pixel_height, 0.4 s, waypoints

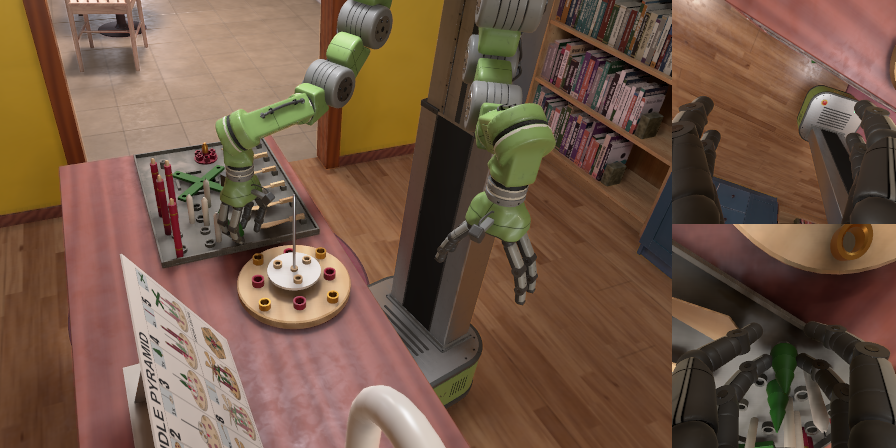R -176 837 1055, -1 100 0, -55 -1 -83, 38, tips 18 -27 147, 18 27 146, -18 19 149, -18 -19 149. L 275 642 724, 0 100 -1, -76 0 64, 126, tips 18 74 147, 18 -74 147, -18 -74 147, -18 74 147. Base. Camera 879, 3 61 79, 100 -4 0

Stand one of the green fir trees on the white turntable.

R247218076500495500501t500500500i500501500m500490498r500510497 L483269237 B500500500
